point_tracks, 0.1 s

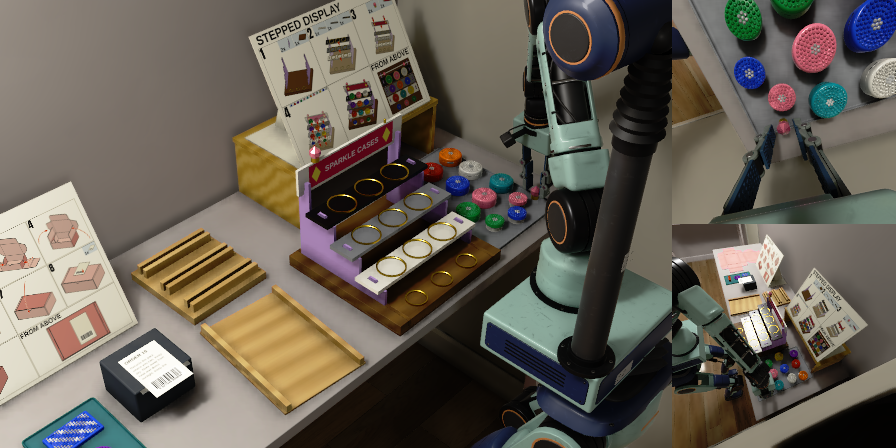R 453 -89 2027, 12 73 68, -67 -44 59, 34. Base. Camera 1206, -1 -79 -61
0: (537.1, 141.6, 1.946)
1: (544.9, 188.4, 2.011)
2: (525.8, 178.5, 2.043)
base: (0.000, 0.000, 0.000)

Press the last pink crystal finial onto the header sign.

0: (536.7, 145.0, 1.951)
1: (544.4, 191.5, 2.016)
2: (525.3, 181.5, 2.048)
